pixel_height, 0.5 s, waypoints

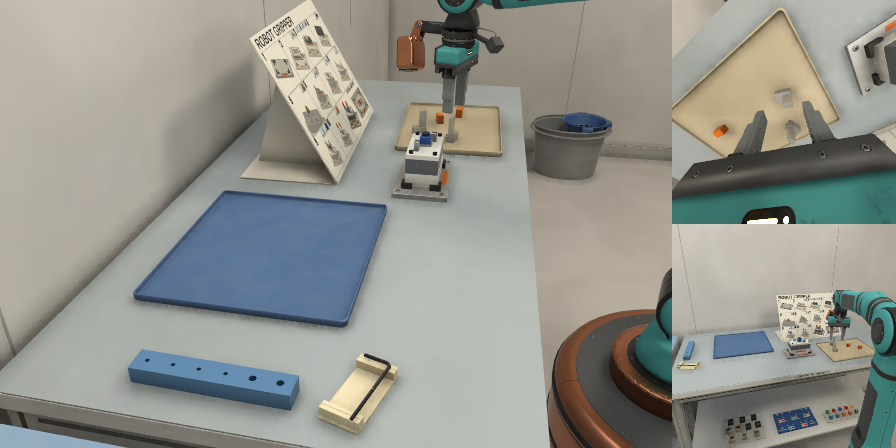R 239 407 1249, 0 100 0, -55 0 -83, 51. Camera 495, -1 48 87, 100 2 0

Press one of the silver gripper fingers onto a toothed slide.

R451131023501498499500
